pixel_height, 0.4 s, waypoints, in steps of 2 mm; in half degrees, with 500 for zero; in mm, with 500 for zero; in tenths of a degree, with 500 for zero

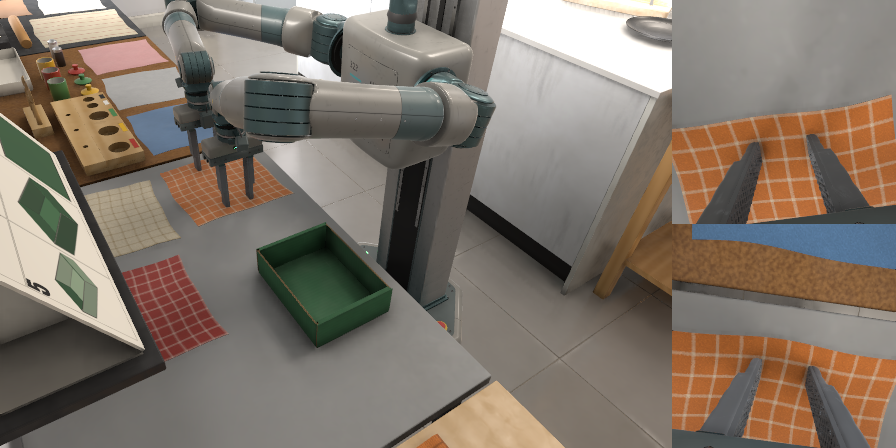R -303 755 1156, 0 100 0, 84 0 55, 49. L -206 755 1007, 0 100 0, -83 0 -55, 51. Base. Camera 1549, 3 64 77, 100 -4 0

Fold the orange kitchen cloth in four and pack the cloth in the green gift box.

R208162395500500500492 L237197395500500500490 B500500500
